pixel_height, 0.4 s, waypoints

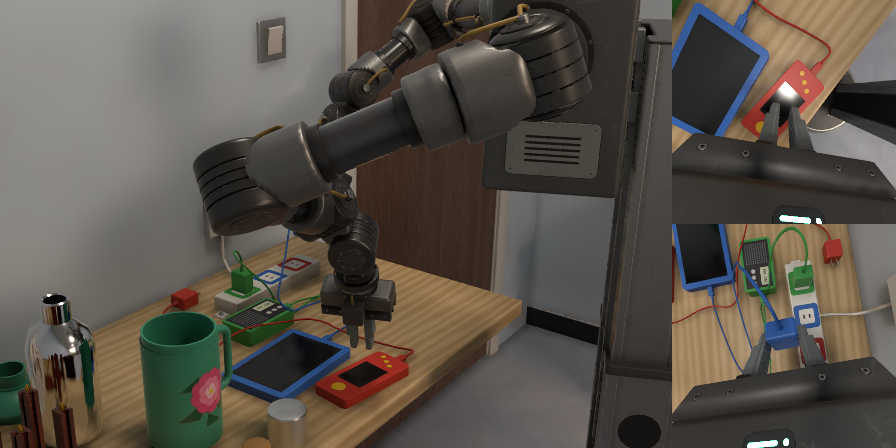R -64 667 1707, -35 86 -38, -82 -8 57, 37. L 42 726 1341, 8 95 31, 97 0 -25, 14. Base. Camera 811, 0 36 93, 100 0 0

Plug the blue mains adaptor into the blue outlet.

R280233123466501516490 L361339084 B500500500
